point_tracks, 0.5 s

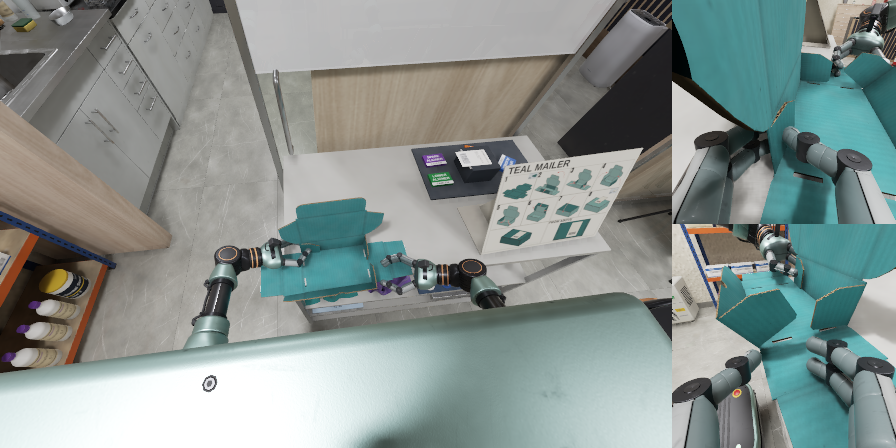R 155 152 756, -92 5 39, 16 -87 47, 44, tips 0 -31 145, 12 30 147, -12 30 146. L -93 81 785, 89 -11 45, 34 82 -46, 1, tips 0 6 141, 12 -12 145, -12 -11 144. Base. Head -7 60. Camera 755, 0 -50 -87
0: (426.1, 273.2, 0.709)
1: (384.3, 281.9, 0.741)
2: (385.6, 262.1, 0.771)
3: (0.000, -0.031, 0.145)
4: (0.012, 0.030, 0.147)
5: (-0.012, 0.030, 0.146)
10: (268.8, 254.2, 0.731)
11: (307.2, 250.8, 0.780)
12: (305.4, 245.2, 0.790)
13: (0.000, 0.006, 0.141)
14: (0.012, -0.012, 0.145)
15: (-0.012, -0.011, 0.144)
base: (0.000, 0.000, 0.000)
head: (-0.121, 1.052)

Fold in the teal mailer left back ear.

0: (424.9, 273.6, 0.717)
1: (383.7, 283.5, 0.747)
2: (385.0, 262.5, 0.781)
3: (0.000, -0.031, 0.146)
4: (0.012, 0.030, 0.146)
5: (-0.012, 0.042, 0.149)
10: (265.6, 255.6, 0.730)
11: (304.4, 252.6, 0.778)
12: (302.5, 246.3, 0.789)
13: (0.000, 0.007, 0.140)
14: (0.012, -0.013, 0.144)
15: (-0.012, -0.013, 0.144)
